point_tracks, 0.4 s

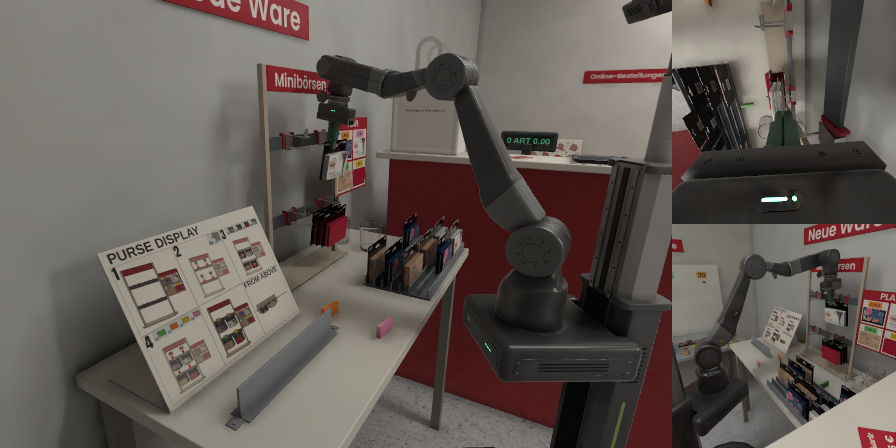R -15 -251 1232, -16 92 36, -86 -31 40, 1. Base. Camera 524, 1 -96 -29
0: (336.5, 105.2, 1.189)
1: (333.3, 144.7, 1.227)
2: (327.6, 143.3, 1.236)
base: (0.000, 0.000, 0.000)

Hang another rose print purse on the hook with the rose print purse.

0: (336.6, 105.1, 1.188)
1: (335.1, 145.1, 1.224)
2: (326.0, 142.7, 1.238)
